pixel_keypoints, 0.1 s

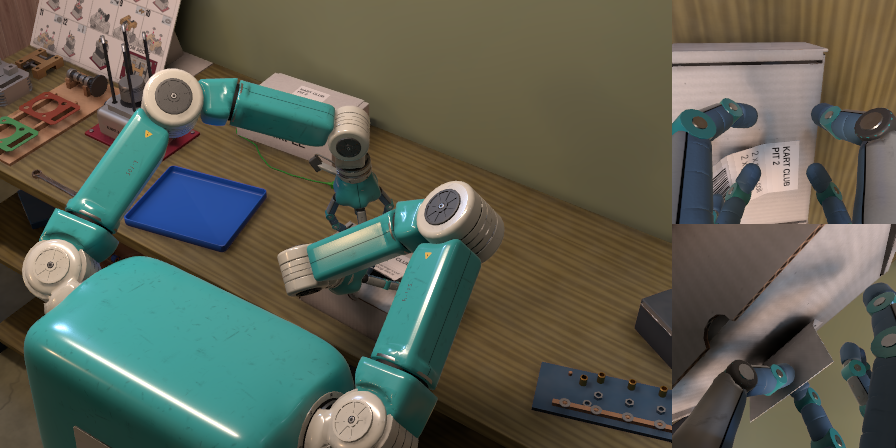R 56 78 1736, 50 3 87, 35 -92 -17, 0, tips 0 1 119, 75 0 122, 0 8 121, -75 0 122. L 46 0 1795, 11 69 71, -13 -70 70, 57, tips 0 35 123, 34 0 123, 0 -35 123, -35 0 123. Base. Camera 1296, -1 -76 -64

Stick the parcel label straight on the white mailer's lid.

R496567500t500521480i500500500m500464464r500500500 L523430500526477501532526499t500500500i501500500m500500500r500500500 B500500500
